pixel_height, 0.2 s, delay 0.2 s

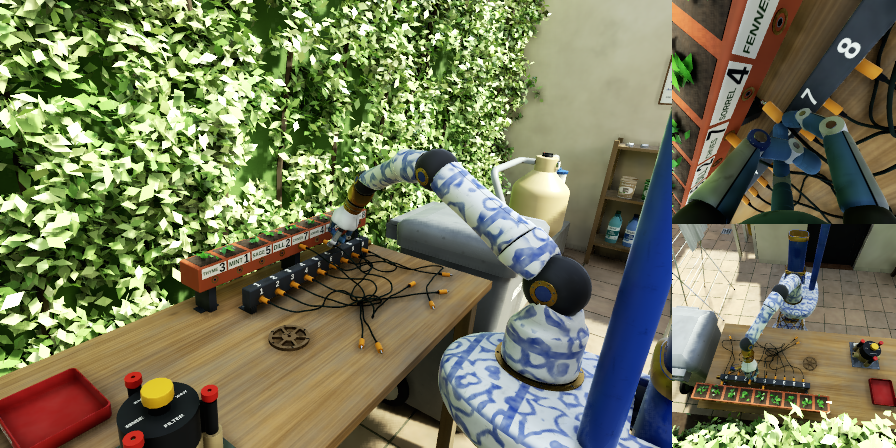R 7 501 1276, -38 88 27, 70 47 -54, 14, tips 0 29 102, 8 2 143, -7 -1 142. Base. Camera 602, 1 32 95, 100 -4 0

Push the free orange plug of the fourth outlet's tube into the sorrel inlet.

R330242100502500500499t500500500i484498491m516499491 B500500500
